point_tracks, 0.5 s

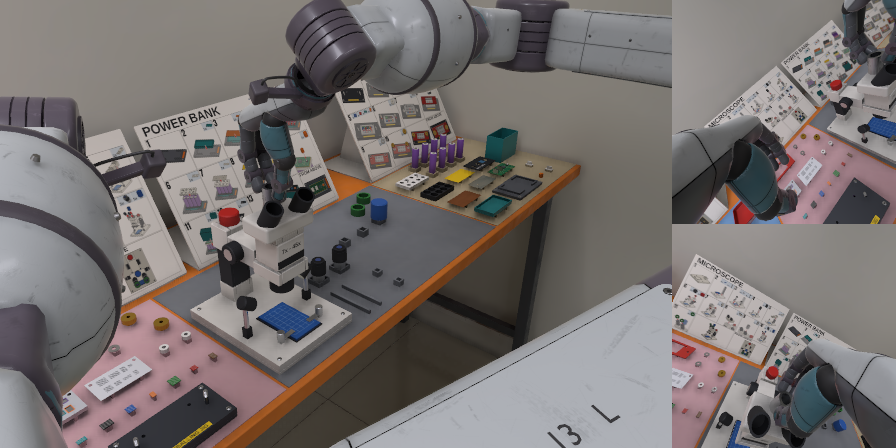R -96 -56 847, -2 86 51, -60 -41 68, 20, tips 20 38 153, 30 80 154, 5 78 154. L -291 79 682, 2 88 47, 49 40 -78, 42, tips 21 -27 153, 30 -89 155, 6 -89 154. Base. Camera 608, -2 -88 -47
0: (266.1, 105.7, 0.786)
1: (277.1, 189.7, 0.833)
2: (262.7, 179.6, 0.861)
3: (0.020, 0.038, 0.153)
4: (0.030, 0.080, 0.154)
5: (0.005, 0.078, 0.154)
10: (65.3, 198.0, 0.626)
11: (93.6, 302.9, 0.658)
12: (85.5, 277.3, 0.706)
13: (0.021, -0.027, 0.153)
14: (0.030, -0.089, 0.155)
15: (0.006, -0.089, 0.154)
base: (0.000, 0.000, 0.000)

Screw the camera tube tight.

0: (269.7, 105.2, 0.788)
1: (285.7, 185.3, 0.846)
2: (257.7, 182.6, 0.850)
3: (0.021, 0.038, 0.153)
4: (0.030, 0.081, 0.154)
5: (0.005, 0.079, 0.154)
10: (66.0, 197.2, 0.626)
11: (94.2, 302.3, 0.658)
12: (86.0, 276.6, 0.706)
